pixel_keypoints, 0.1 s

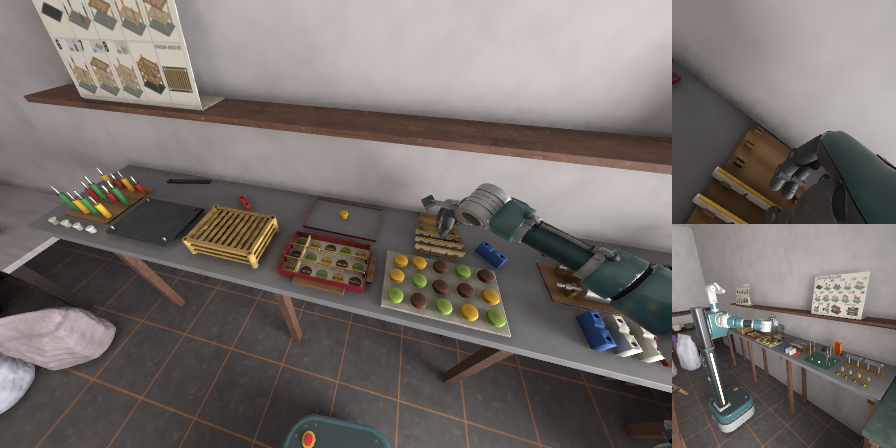R 318 14 673, 3 66 75, 25 -73 64, 13, tips 15 33 125, 24 60 126, 7 61 125, -10 41 66, -21 39 59. Base. Head 9 46. Camera 543, 0 -70 -72

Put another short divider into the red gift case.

R617466521603514523602505514t500501500i500500499m500500500r500500500l500500500 B500500500
